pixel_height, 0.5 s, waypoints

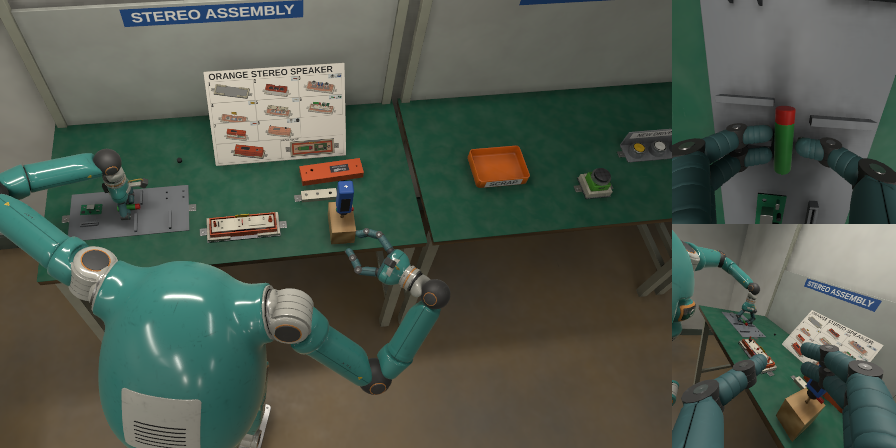R 122 1347 750, -79 7 60, 52 -43 74, 35, tips 0 -26 145, 12 25 146, -12 25 146. L -546 1582 985, 0 100 1, 16 1 -99, 21, tips 0 19 129, 12 -19 130, -12 -19 130. Base. Camera 1591, 4 86 51, 100 -5 0

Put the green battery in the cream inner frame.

R356243245500500500501t500500500i500500500m500500500 L128208007500500500491t500496500i500504500m500506500 B500500500
